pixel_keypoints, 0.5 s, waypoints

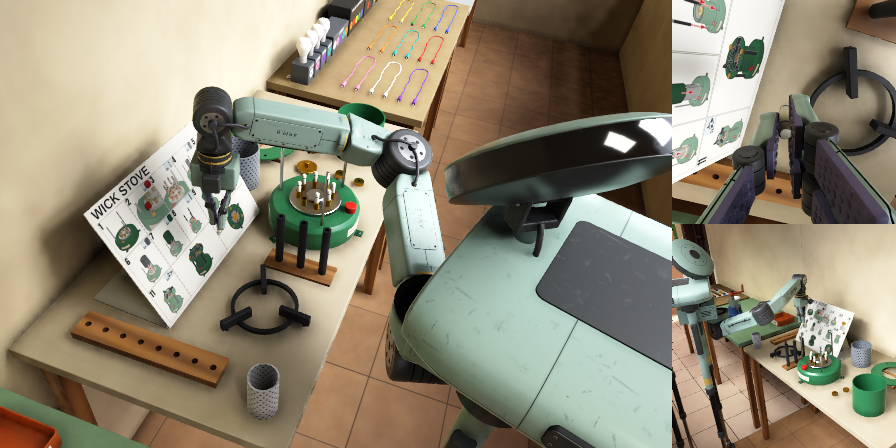R -242 -15 1103, -11 73 67, 99 10 5, 6. Base. Camera 959, 10 -73 -67

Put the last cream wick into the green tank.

R451376622444440615452443612 B500500500
